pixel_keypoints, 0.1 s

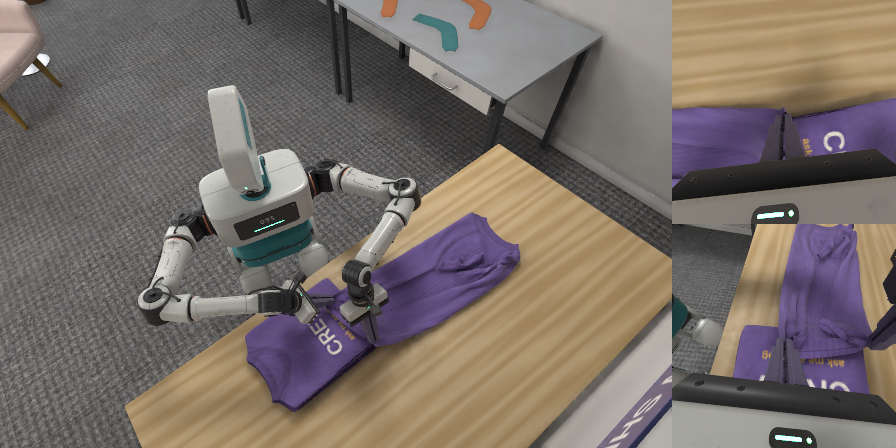R -23 237 1334, 58 12 81, 58 64 -51, 4. L 108 331 1251, 21 78 58, -82 47 -33, 4. Base. Camera 2097, -8 -57 -82

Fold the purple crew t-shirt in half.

R472609502494606501497610505 L534619505538662506543658504 B500500484
